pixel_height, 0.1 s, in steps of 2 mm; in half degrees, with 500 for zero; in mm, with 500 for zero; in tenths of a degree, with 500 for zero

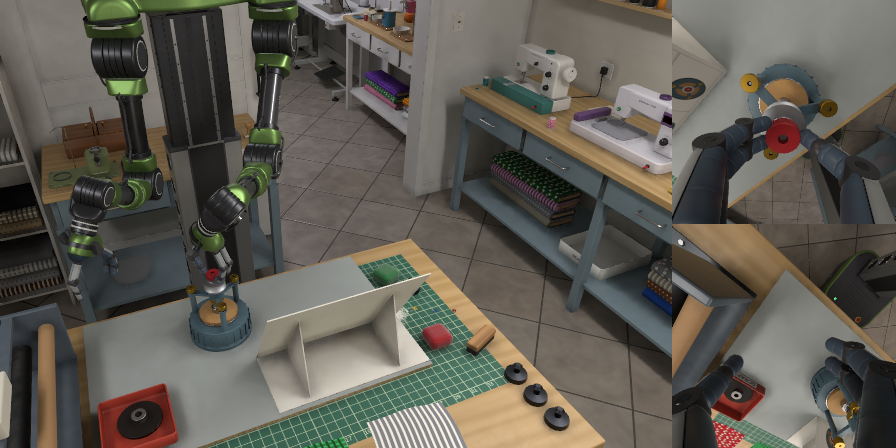R -610 900 1100, 0 100 1, 38 -1 93, 90, tips 0 -54 146, 12 53 146, -12 53 147. L -327 916 1155, 0 100 0, -91 0 41, 29, tips 0 24 145, 12 -22 146, -12 -22 146. Base. Camera 1971, 0 55 83, 100 0 0

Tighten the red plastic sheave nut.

R095281535500500500501t500500500i500500500m500500500 L211272527500469500504t500503500i500498500m500498500 B500500500
